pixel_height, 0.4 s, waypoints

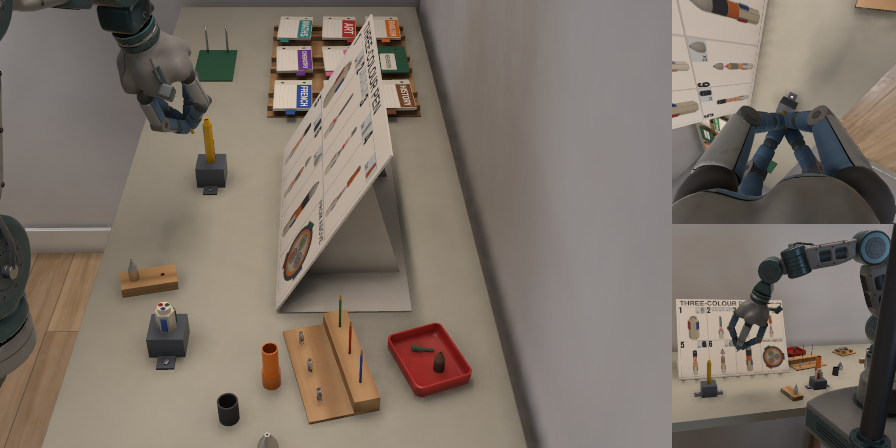R -221 621 1054, 25 93 26, -91 13 40, 1, tips 0 -8 155, 10 0 156, 0 12 157, -10 0 156. Camera 798, 1 61 79, 100 -1 0

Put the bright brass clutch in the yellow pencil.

R198090186477494520499t500529478i454501453m500452450r546501452
